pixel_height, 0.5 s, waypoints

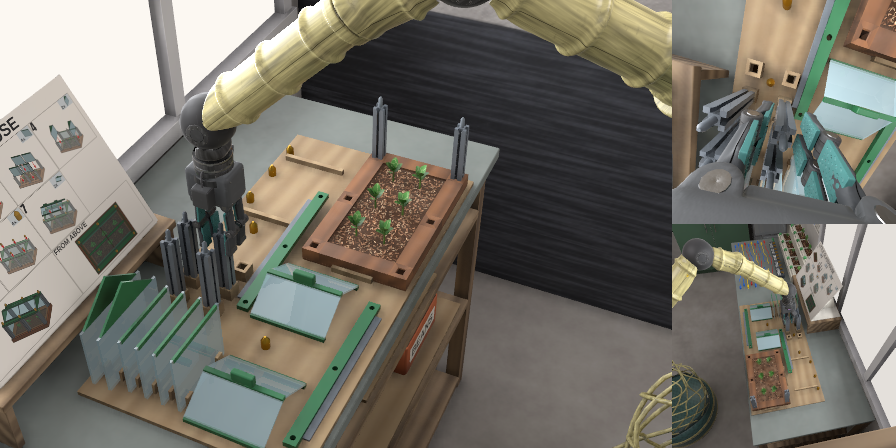R -198 1041 1191, 1 100 0, 90 0 -43, 36. Camera 1188, 0 65 76, 100 1 0

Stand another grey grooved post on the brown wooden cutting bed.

R222239137500500500500
